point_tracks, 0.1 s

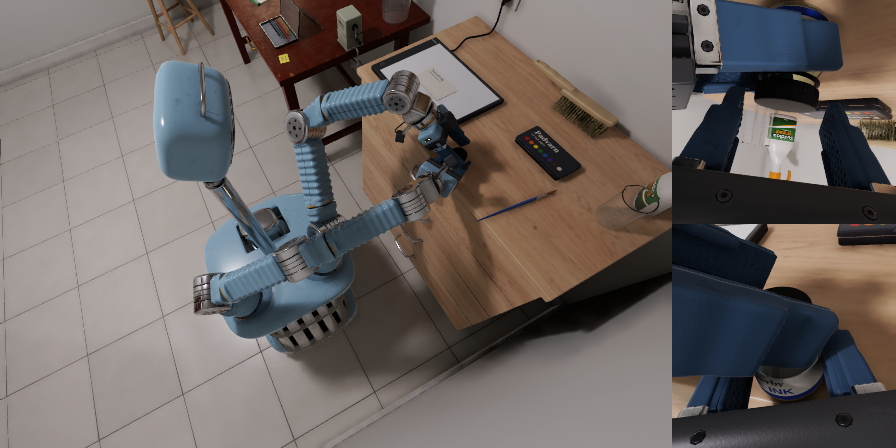R 324 -170 841, 67 -54 51, 73 59 -34, 50. L 319 -187 801, 76 51 40, 37 -85 36, 59. Camera 745, -8 -42 -90
0: (432.4, 180.9, 0.779)
1: (443.9, 153.5, 0.853)
2: (466.3, 166.9, 0.829)
10: (429.0, 120.6, 0.752)
11: (462.3, 138.9, 0.815)
12: (455.3, 162.4, 0.786)

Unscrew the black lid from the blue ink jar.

0: (432.5, 181.0, 0.780)
1: (445.4, 154.7, 0.852)
2: (464.6, 166.1, 0.832)
10: (433.7, 113.5, 0.761)
11: (466.8, 140.6, 0.812)
12: (451.6, 161.0, 0.789)
